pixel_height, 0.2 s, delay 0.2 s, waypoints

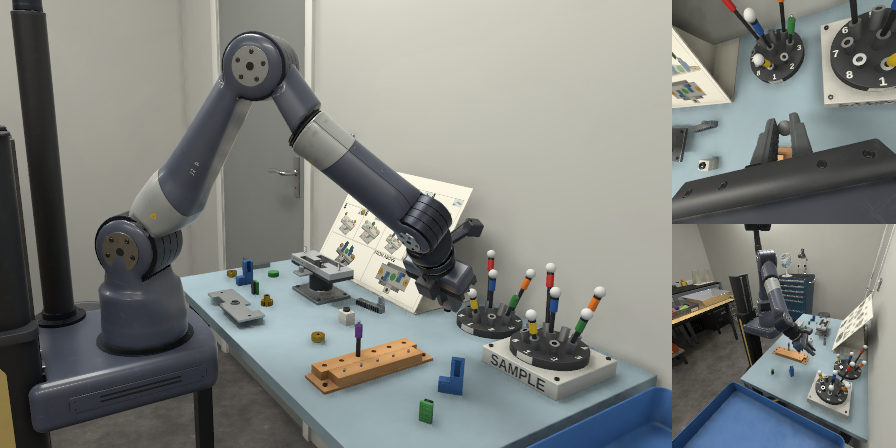R 210 372 946, 34 76 55, 72 16 -67, 17. Base. Camera 480, 0 24 97, 100 -2 0

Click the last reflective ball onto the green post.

R484285125504534509483 B500500500
